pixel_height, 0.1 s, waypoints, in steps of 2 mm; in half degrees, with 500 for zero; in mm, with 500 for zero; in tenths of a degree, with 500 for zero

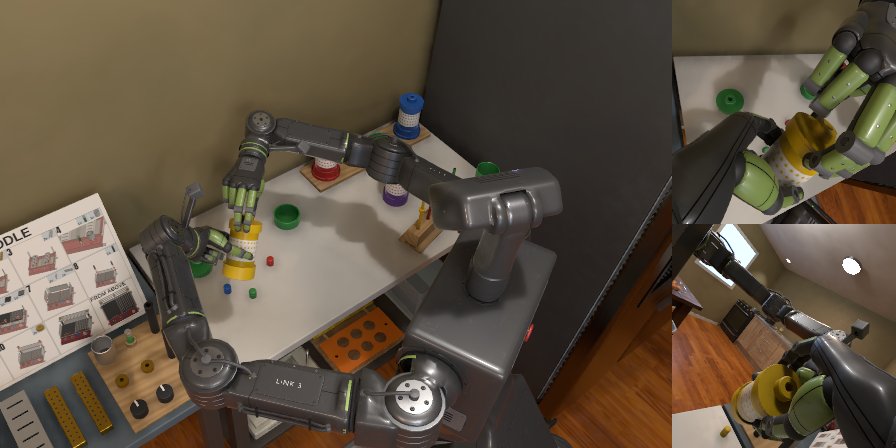R -134 1055 917, -11 76 -64, -10 -65 -75, 61, tips 15 7 125, 24 83 125, 6 83 125, -10 43 56, -22 41 51. L -142 1102 881, 84 54 5, 39 -54 -74, 51, tips 14 -14 125, 23 -80 125, 6 -81 125, -10 -43 56, -22 -41 51. Base. Camera 2148, 4 75 66, 100 -5 0

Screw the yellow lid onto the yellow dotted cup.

R246222547494539467486t502530496i499486498m499485497r500500500l500500500 L241249524503482515486t509440471i497533491m499531489r500500500l500500500 B500500500
